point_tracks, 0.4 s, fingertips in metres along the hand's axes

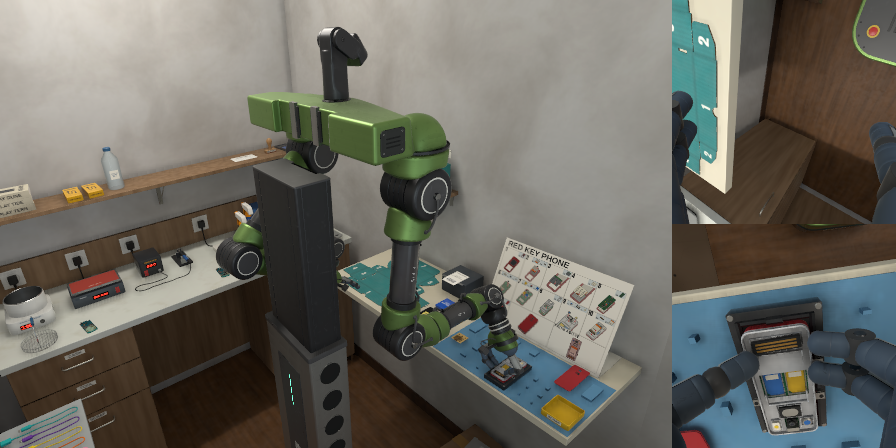R 492 442 1379, 7 90 43, -55 -33 77, 32, tips 0 -25 130, 12 24 130, -12 23 131. L 22 272 1638, 39 67 64, -63 69 -34, 126, tips 0 75 145, 12 -74 147, -12 -74 147. Base. Camera 1931, -6 -91 -41
0: (502.0, 338.3, 1.328)
1: (505.6, 374.9, 1.359)
2: (491.5, 365.0, 1.399)
3 thumb: (0.000, -0.025, 0.130)
4 index: (0.012, 0.024, 0.130)
5 middle: (-0.012, 0.023, 0.131)
10: (327.7, 279.2, 1.562)
11: (328.0, 314.6, 1.613)
12: (353.7, 283.9, 1.663)
13 thumb: (0.000, 0.075, 0.145)
14 index: (0.012, -0.074, 0.147)
15 middle: (-0.012, -0.074, 0.147)
base: (0.000, 0.000, 0.000)

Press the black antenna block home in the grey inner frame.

0: (498.8, 336.7, 1.335)
1: (499.3, 372.1, 1.373)
2: (485.6, 361.4, 1.411)
3 thumb: (0.000, -0.025, 0.129)
4 index: (0.012, 0.024, 0.131)
5 middle: (-0.012, 0.023, 0.130)
10: (327.7, 279.2, 1.561)
11: (327.9, 314.6, 1.613)
12: (353.6, 283.9, 1.663)
